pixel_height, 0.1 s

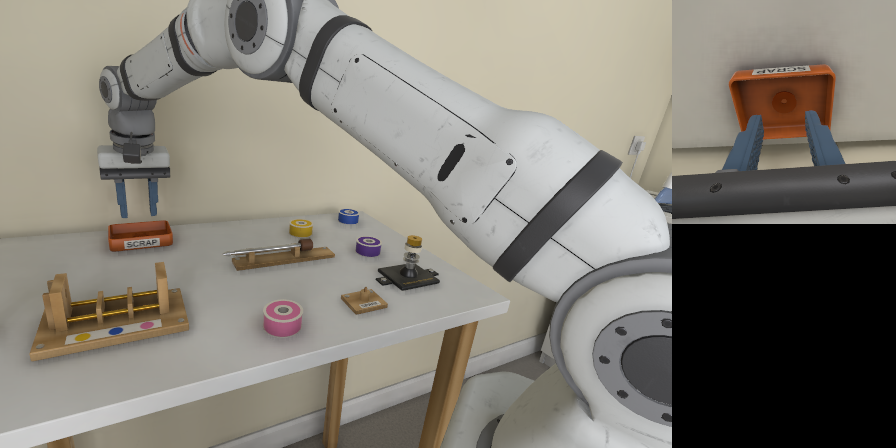R -359 253 689, -8 99 13, -86 0 -50, 39. Base. Camera 324, 3 34 94, 100 -9 0

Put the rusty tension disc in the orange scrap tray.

R136186117500500500539 B500500500
